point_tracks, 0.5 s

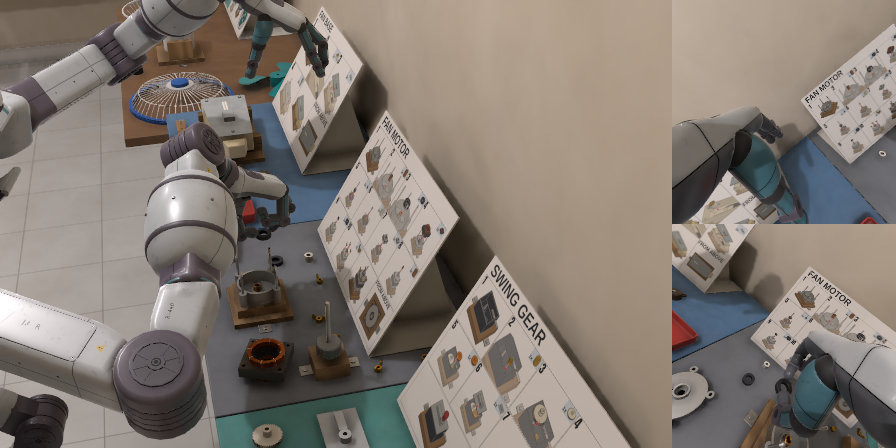R -135 20 1630, 6 83 56, 89 -29 35, 11, tips 24 35 133, 26 78 136, 9 54 85. L -104 -318 1776, 2 84 54, -100 5 -3, 119, tips 22 14 152, 30 -130 154, 6 -130 154. Camera 1004, -2 -84 -54
0: (257.0, 179.2, 1.563)
1: (256.2, 236.0, 1.625)
2: (271.3, 231.1, 1.635)
3: (0.024, 0.035, 0.133)
4: (0.026, 0.078, 0.136)
5: (0.009, 0.054, 0.085)
10: (281.4, 11.6, 1.711)
11: (250.8, 69.8, 1.773)
12: (318.3, 67.0, 1.778)
13: (0.022, 0.014, 0.152)
14: (0.030, -0.130, 0.154)
15: (0.006, -0.130, 0.154)

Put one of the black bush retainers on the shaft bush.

0: (247.6, 201.0, 1.503)
1: (249.6, 258.4, 1.566)
2: (260.1, 255.5, 1.571)
3: (0.025, 0.039, 0.132)
4: (0.027, 0.074, 0.134)
5: (0.009, 0.055, 0.081)
10: (281.4, 11.5, 1.711)
11: (250.7, 69.7, 1.773)
12: (318.2, 67.0, 1.778)
